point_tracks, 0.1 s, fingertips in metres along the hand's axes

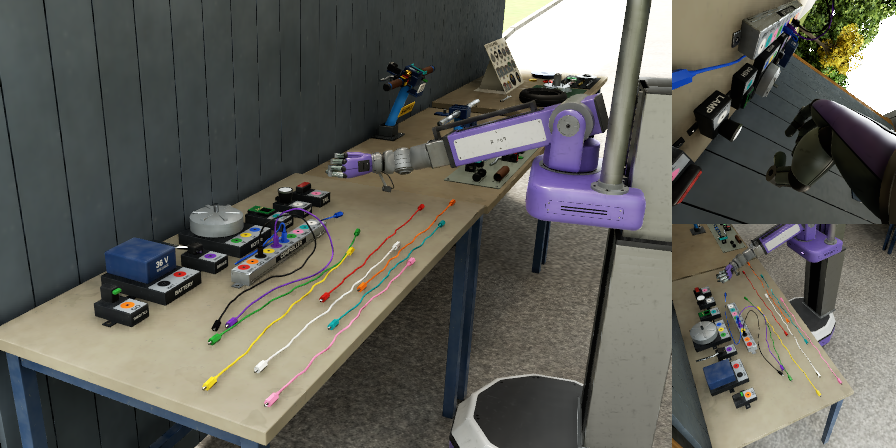R -22 -166 2217, -85 -7 53, -53 22 -82, 12, tips 18 26 104, 17 69 106, 6 36 87, -8 32 79, -18 32 70. Base. Camera 805, 1 -93 -37
0: (361.6, 170.1, 2.153)
1: (330.5, 167.9, 2.230)
2: (324.9, 169.6, 2.204)
3 thumb: (0.018, 0.026, 0.104)
4 index: (0.017, 0.069, 0.106)
5 middle: (0.006, 0.036, 0.087)
6 ring: (-0.008, 0.032, 0.079)
7 little: (-0.018, 0.032, 0.070)
base: (0.000, 0.000, 0.000)

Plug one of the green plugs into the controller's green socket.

0: (368.1, 174.3, 2.157)
1: (331.0, 173.4, 2.205)
2: (328.1, 176.3, 2.176)
6 ring: (-0.008, 0.031, 0.078)
7 little: (-0.018, 0.033, 0.071)
